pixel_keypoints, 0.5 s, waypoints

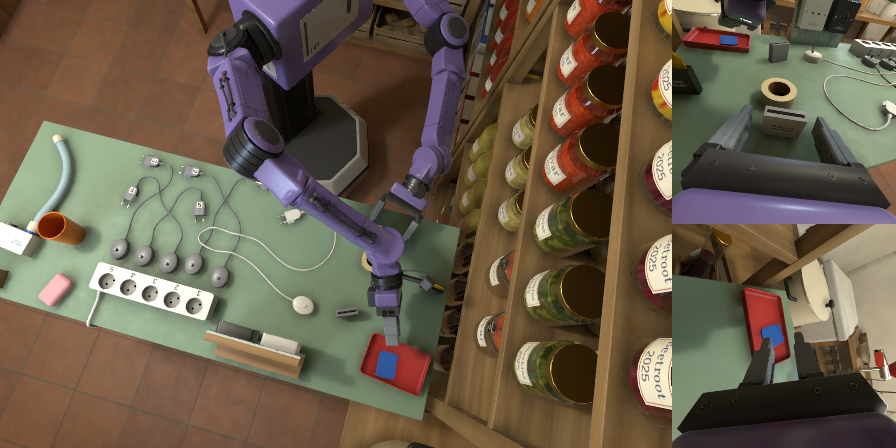R 128 249 940, 12 96 26, -21 28 -94, 30. L 127 21 1063, -52 84 18, -83 -54 15, 84. Base. Camera 1057, 0 -27 -96

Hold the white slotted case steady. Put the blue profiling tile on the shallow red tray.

R552567454558636457556653454 L590414471545460472581494472 B500500500
